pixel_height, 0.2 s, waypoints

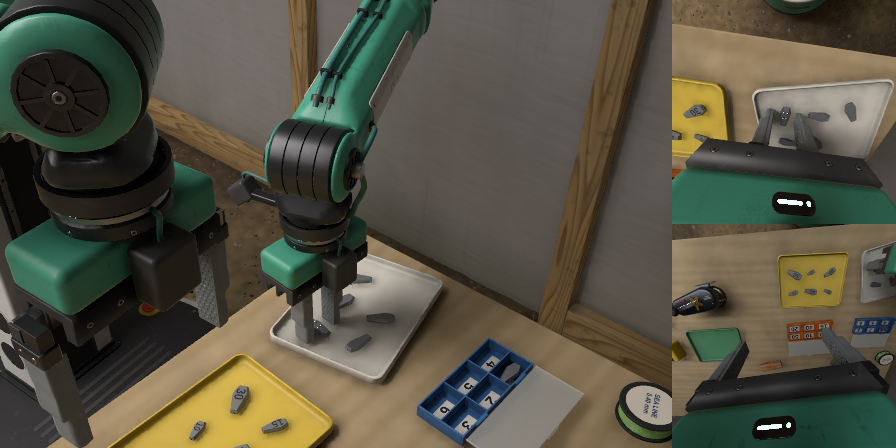R -120 350 320, 0 100 0, 57 0 82, 110. L -20 571 580, 1 100 0, 69 0 72, 29. Camera 588, 0 60 80, 100 0 0

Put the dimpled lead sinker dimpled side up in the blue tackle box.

R148359239500500500500 L317320018499499501482
